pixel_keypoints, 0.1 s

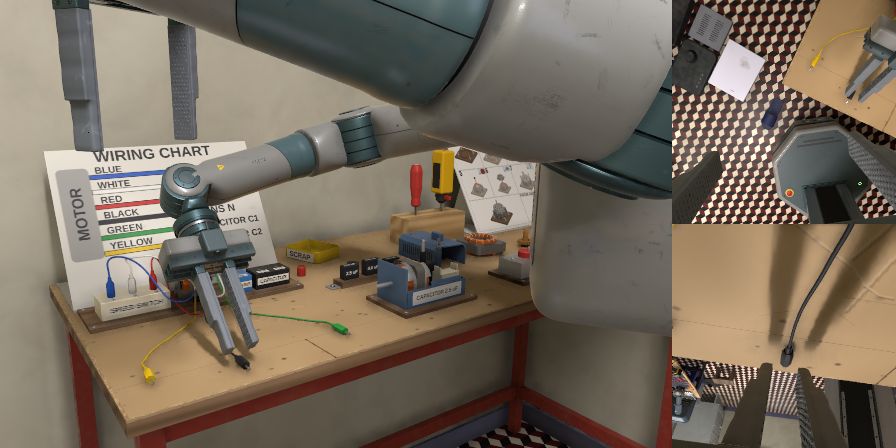R -134 161 803, 40 82 -41, 83 -13 55, 25. L -192 -90 575, 0 97 22, 38 -21 90, 128. Base. Camera 1174, 0 -97 -22

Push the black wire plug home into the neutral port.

R378575506389692506418680505 L297172500 B500500500
